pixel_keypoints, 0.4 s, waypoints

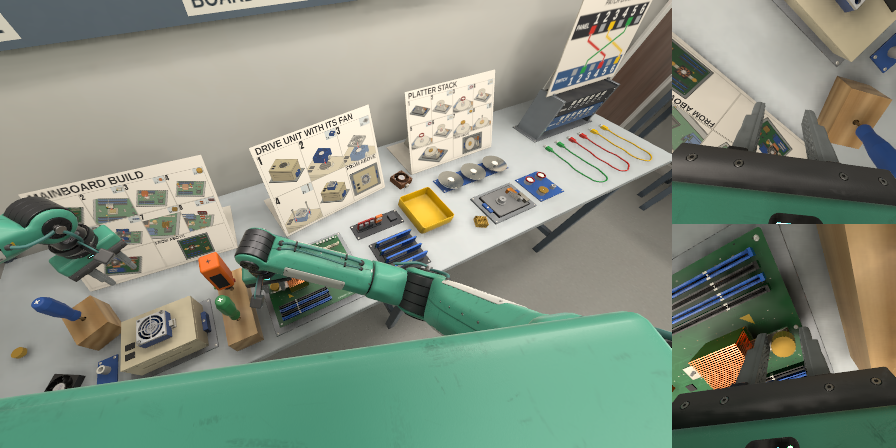R -170 175 721, 0 58 81, -98 16 -12, 33. L -524 117 630, -1 59 81, -56 66 -49, 42. Base. Camera 1581, 0 -59 -81

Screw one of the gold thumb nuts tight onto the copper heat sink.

R429564502444581516432604487 L247531501272584501297555501 B500500500
